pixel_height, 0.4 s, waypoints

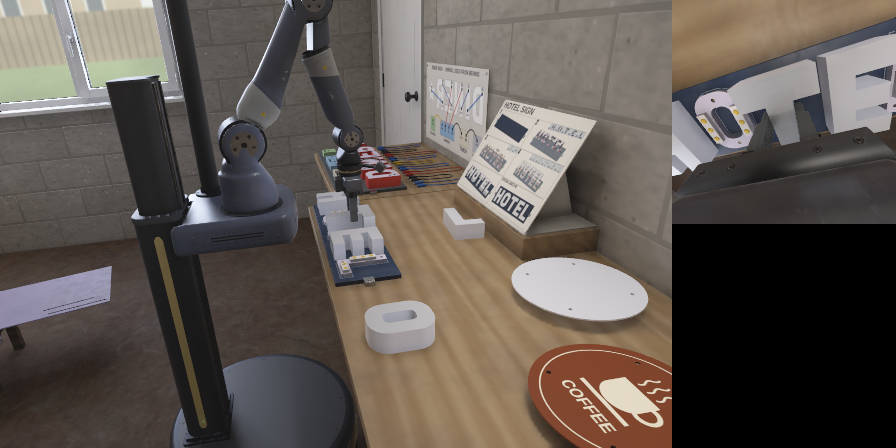R 14 467 1191, 0 100 0, 15 0 -99, 31. Base. Camera 540, -3 38 92, 100 7 0

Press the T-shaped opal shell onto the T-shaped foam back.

R351217064500500500483
